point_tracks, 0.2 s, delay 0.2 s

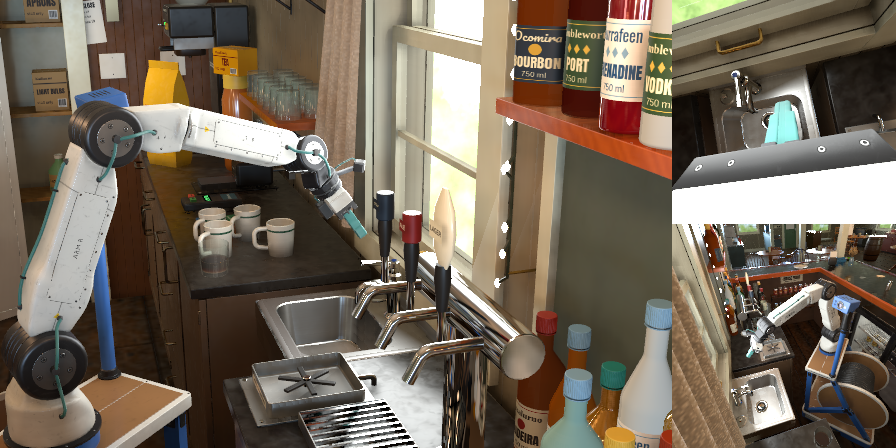R 54 17 1900, 55 73 40, 28 29 -92, 0. Camera 1739, -1 -95 -30
0: (329.3, 190.0, 1.852)
1: (357.8, 229.1, 1.909)
2: (360.5, 231.8, 1.891)

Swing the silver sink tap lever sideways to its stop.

0: (337.8, 191.4, 1.949)
1: (360.8, 231.3, 2.006)
2: (363.5, 233.9, 1.987)
